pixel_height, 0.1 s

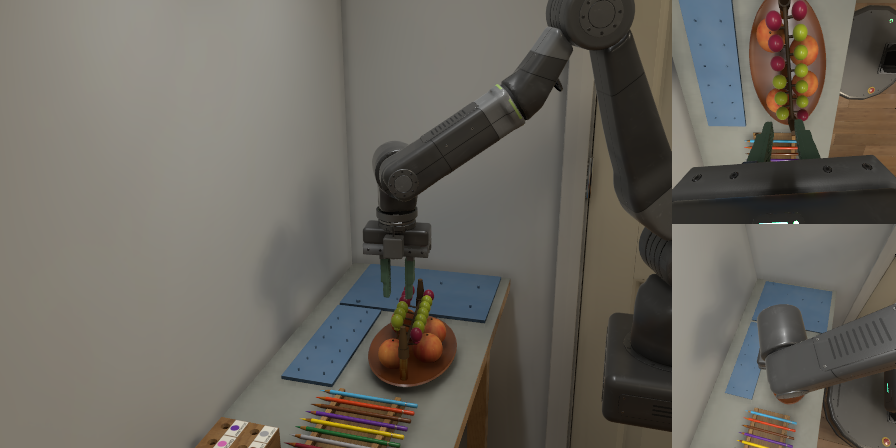R 83 536 1130, 0 100 0, 97 0 -25, 27. Camera 703, -2 34 94, 100 5 0

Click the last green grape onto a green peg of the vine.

R406265216500500500500
